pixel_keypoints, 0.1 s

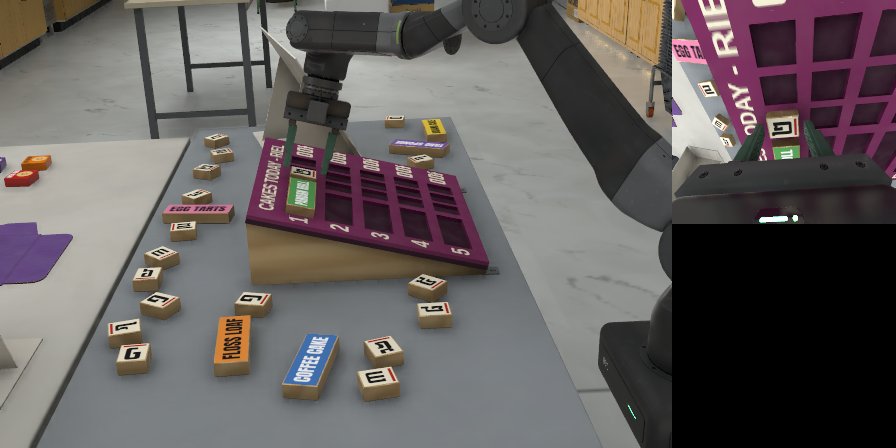R -53 -106 1570, -20 96 17, 98 19 8, 56. Base. Camera 1424, -5 -93 -38

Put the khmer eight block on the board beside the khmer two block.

R491295485456391486499404486 B500500500
